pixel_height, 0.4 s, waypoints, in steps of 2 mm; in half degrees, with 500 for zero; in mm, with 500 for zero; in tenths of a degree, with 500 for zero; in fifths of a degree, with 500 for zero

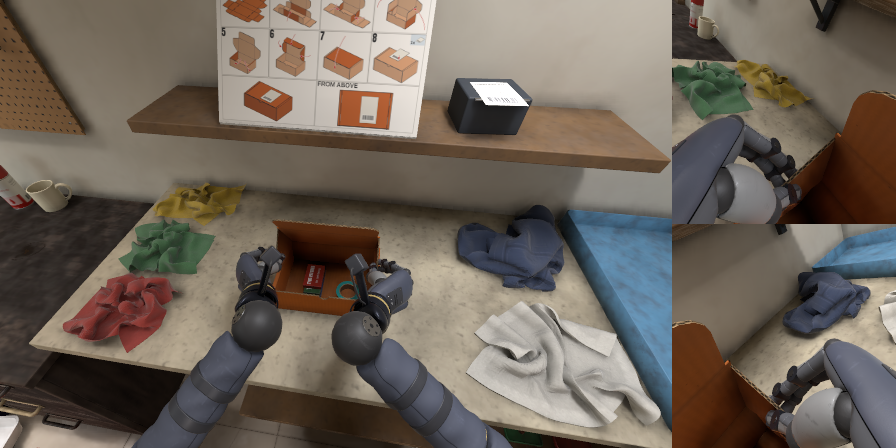R 91 502 375, -20 53 83, 97 0 24, 0, tips 17 38 124, 23 51 126, 7 50 125, -11 43 56, -22 42 51. L -129 503 404, 39 53 75, 88 1 -47, 0, tips 17 -40 124, 24 -54 125, 6 -52 125, -10 -43 56, -22 -42 51. Base. Head 8 45. Camera 1464, 0 70 71, 100 0 0

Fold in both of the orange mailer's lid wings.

R375281460498498500500t502530486i496483492m498488493r500500500l500500500 L279271459498503500500t501470485i496517492m499513492r500500500l501501500 B500500500
